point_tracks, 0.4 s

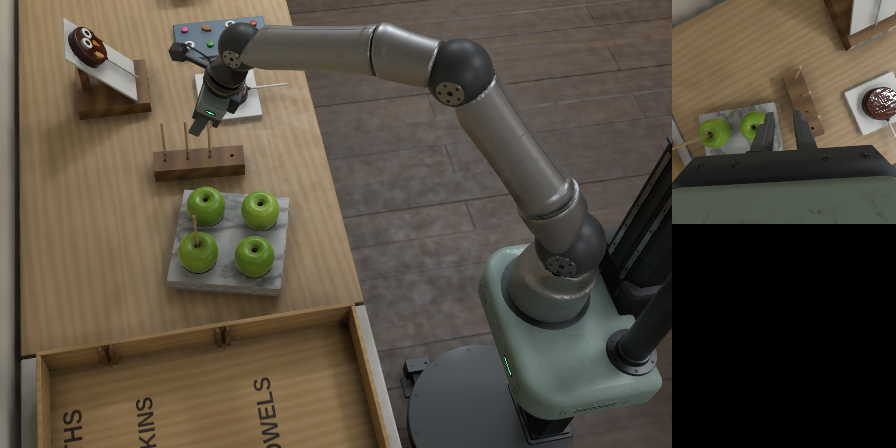R -251 -184 1544, -44 46 77, 14 -82 56, 24. Camera 1389, 6 -56 -83
0: (219.4, 83.1, 1.452)
1: (194.3, 130.7, 1.532)
2: (199.9, 112.7, 1.557)

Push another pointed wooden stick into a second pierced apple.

0: (222.5, 69.7, 1.499)
1: (198.0, 116.4, 1.579)
2: (203.3, 99.1, 1.604)
